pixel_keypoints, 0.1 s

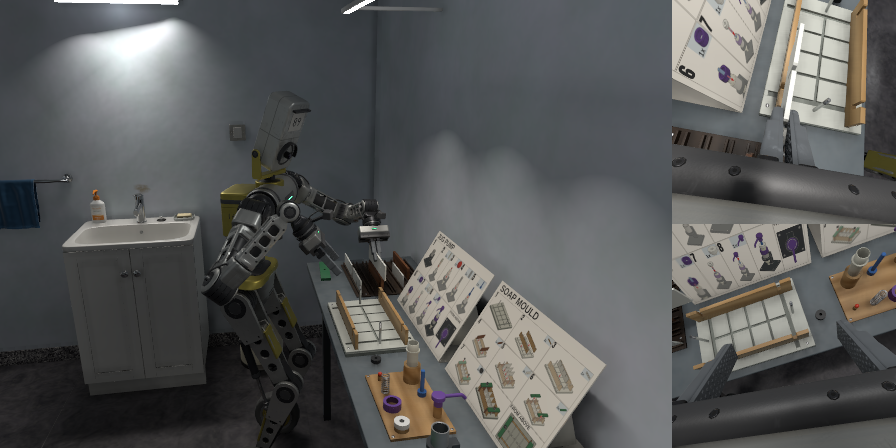R -1 114 1476, 64 72 26, 6 29 -96, 110. L 151 124 1843, 12 90 -41, -98 5 -17, 4. Base. Camera 1620, 0 -96 -29

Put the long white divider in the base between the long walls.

R472513500497545500500569500 L533512473537557472540557471 B500500500
